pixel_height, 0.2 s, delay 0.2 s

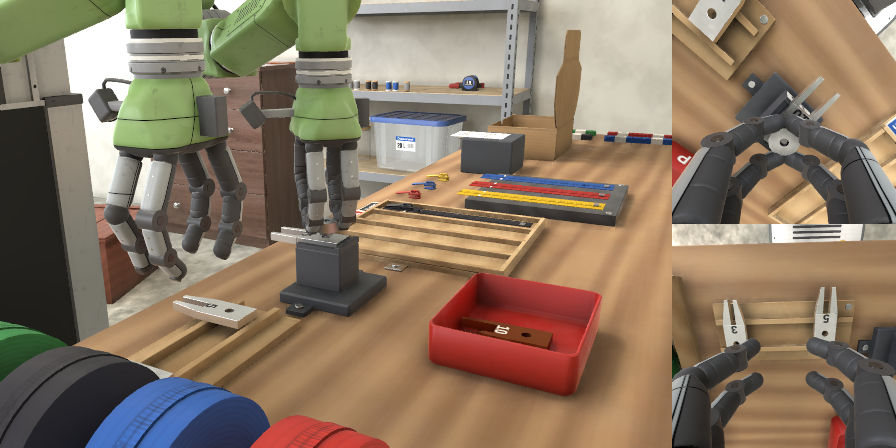R -135 178 520, 0 100 0, 48 0 88, 42, tips 19 -29 147, 18 29 147, -18 29 147, -18 -29 147. L -13 200 683, 0 100 0, -24 0 97, 0, tips 19 7 145, 18 -8 146, -18 -5 145, -18 7 145. Base. Camera 289, 0 29 96, 100 1 0

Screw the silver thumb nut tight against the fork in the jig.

R183249111500500500501t500500500i500500500m500500500r500499500 L325218090500606500500t500497499i500507497m500504498r500496499 B500500500
